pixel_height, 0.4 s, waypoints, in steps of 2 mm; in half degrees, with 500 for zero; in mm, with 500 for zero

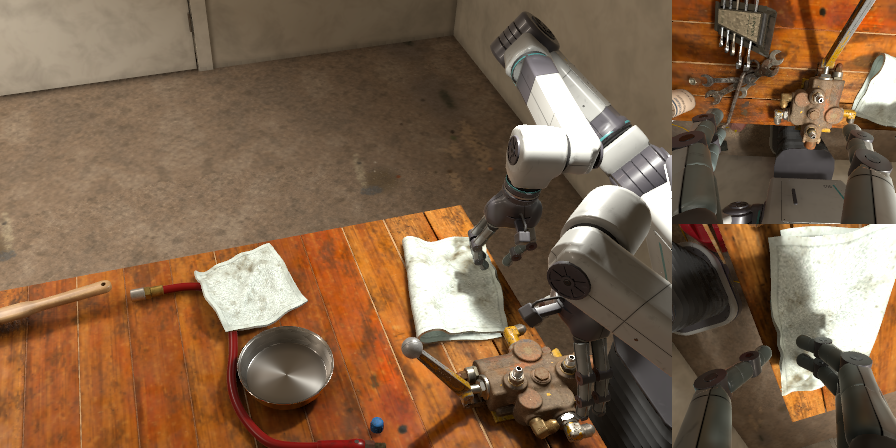R 281 930 918, -11 99 0, -99 -11 -6, 27, tips 0 -23 146, 12 21 147, -12 21 146. L 296 790 594, 0 100 0, -27 0 96, 126, tips 0 75 145, 12 -74 147, -12 -74 147. Camera 1853, 0 68 73, 100 0 0

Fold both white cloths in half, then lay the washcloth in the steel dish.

R497250471500500499501t500500500i500500500m500500500 L562359532500500500500
